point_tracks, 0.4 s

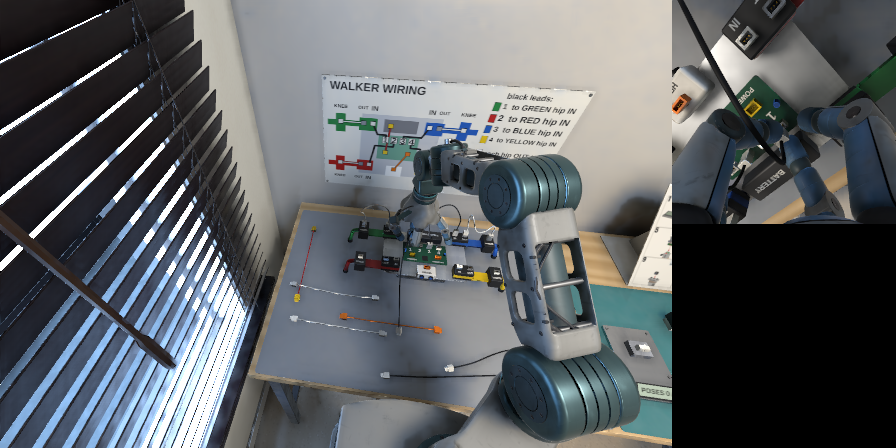R 220 38 907, 0 66 75, 15 -74 66, 2, tips 0 -15 156, 30 0 158, 0 7 158, -101 0 154. Base. Camera 806, 0 -66 -75
0: (419.6, 207.2, 0.817)
1: (411.4, 239.3, 0.900)
2: (411.3, 233.4, 0.915)
3: (0.000, -0.015, 0.156)
4: (0.030, 0.000, 0.158)
5: (0.000, 0.007, 0.158)
6: (-0.101, 0.000, 0.154)
base: (0.000, 0.000, 0.000)

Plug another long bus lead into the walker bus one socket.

0: (418.9, 210.0, 0.826)
1: (410.8, 241.2, 0.909)
2: (410.7, 235.9, 0.923)
3: (0.000, 0.004, 0.145)
4: (0.031, 0.000, 0.158)
5: (0.000, -0.023, 0.136)
